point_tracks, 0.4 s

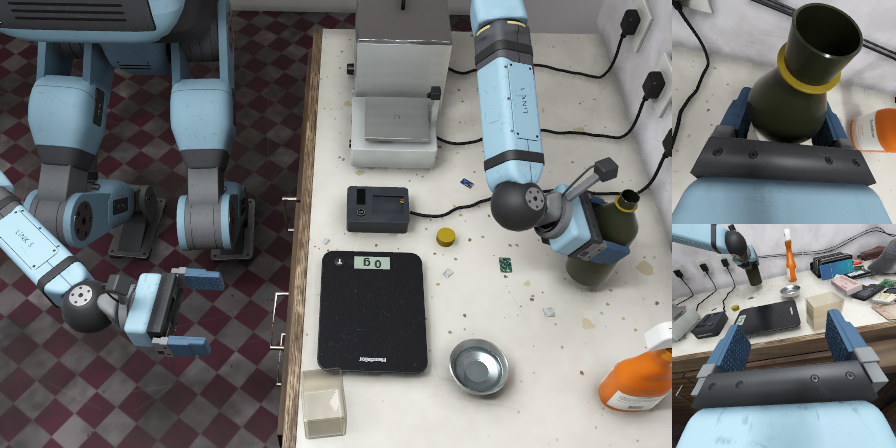R -183 126 935, 100 4 -9, -8 80 -59, 94. L 416 14 1007, 90 24 37, 3 81 -58, 69. Camera 1670, 0 -59 -81
0: (124.5, 307.5, 0.946)
1: (213.9, 277.5, 0.969)
2: (198.0, 348.5, 0.902)
10: (545.7, 212.7, 0.962)
11: (614.6, 256.4, 0.981)
12: (598.9, 208.6, 1.033)

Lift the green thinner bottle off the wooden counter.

0: (124.2, 307.3, 0.945)
1: (213.6, 277.3, 0.968)
2: (197.6, 348.2, 0.901)
10: (490.6, 191.9, 0.947)
11: (549.7, 258.6, 0.944)
12: (560.7, 213.8, 0.990)
